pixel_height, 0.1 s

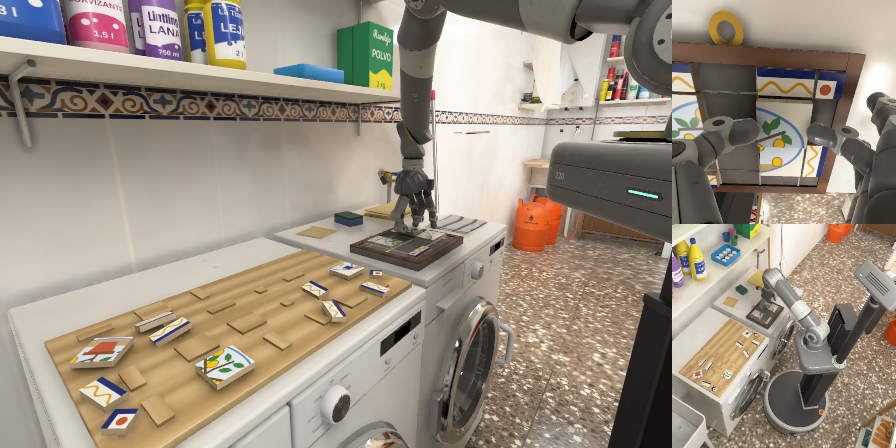R 217 283 973, 1 100 1, 66 -1 75, 46, tips 0 -37 159, 30 95 176, 0 33 160, -30 95 176. Base. Camera 324, 0 27 96, 100 1 0

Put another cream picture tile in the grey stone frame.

R409229035500500500485t500506498i500500500m500489496r500500500 B500500500
